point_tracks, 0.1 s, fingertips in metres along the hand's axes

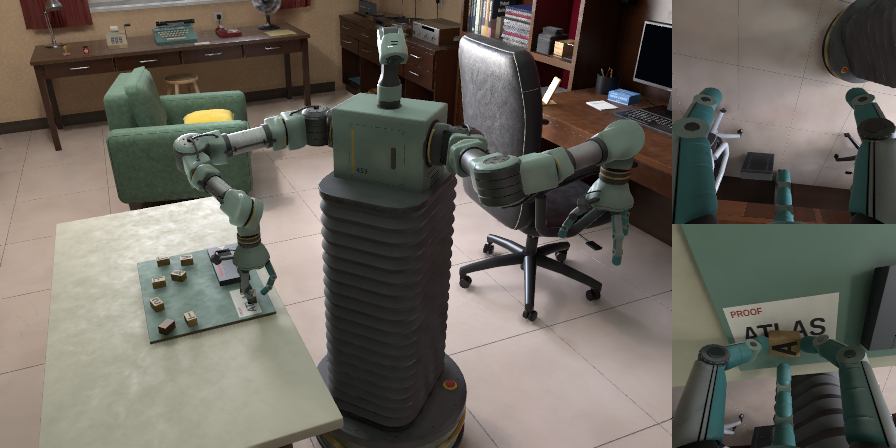R -216 180 1586, 3 89 46, 29 -45 84, 35, tips 0 -27 146, 23 15 146, -19 11 145. L 598 37 1346, 3 88 47, -88 -20 44, 142, tips 0 82 147, 71 -41 147, -71 -41 147. Base. Camera 927, -3 -88 -47
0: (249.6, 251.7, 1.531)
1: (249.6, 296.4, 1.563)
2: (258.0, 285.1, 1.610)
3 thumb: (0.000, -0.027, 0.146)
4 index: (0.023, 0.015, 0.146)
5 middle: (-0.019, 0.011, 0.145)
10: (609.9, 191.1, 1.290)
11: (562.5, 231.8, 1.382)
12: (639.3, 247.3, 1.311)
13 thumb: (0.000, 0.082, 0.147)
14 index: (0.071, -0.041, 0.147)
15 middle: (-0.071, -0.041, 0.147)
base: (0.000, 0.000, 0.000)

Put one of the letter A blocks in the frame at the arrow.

0: (248.3, 247.6, 1.534)
1: (249.6, 290.0, 1.576)
2: (255.5, 283.1, 1.604)
3 thumb: (0.000, -0.019, 0.143)
4 index: (0.013, 0.008, 0.143)
5 middle: (-0.013, 0.008, 0.143)
10: (609.9, 191.2, 1.290)
11: (562.5, 231.9, 1.381)
12: (639.4, 247.4, 1.311)
